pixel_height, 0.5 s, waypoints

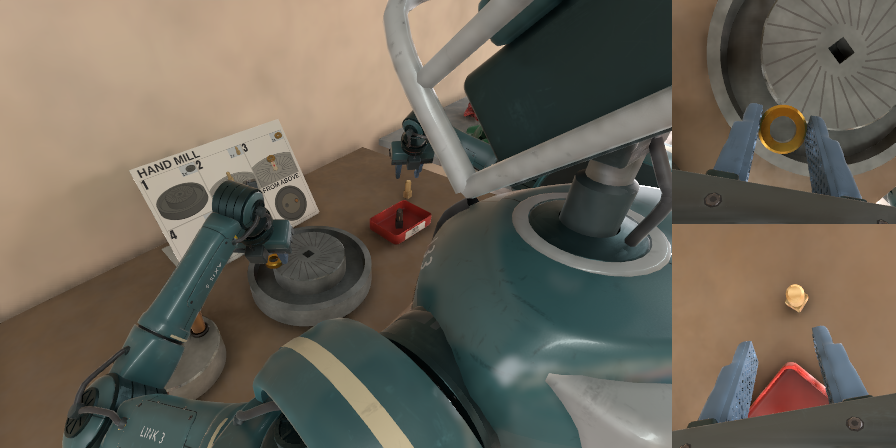R 179 511 929, -1 90 44, 100 1 0, 44. L -154 471 540, 4 90 44, 100 0 -9, 34. Base. Camera 624, -3 59 81, 100 6 0

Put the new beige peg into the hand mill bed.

R408169112501509500500 L272256154500499499466 B500500500
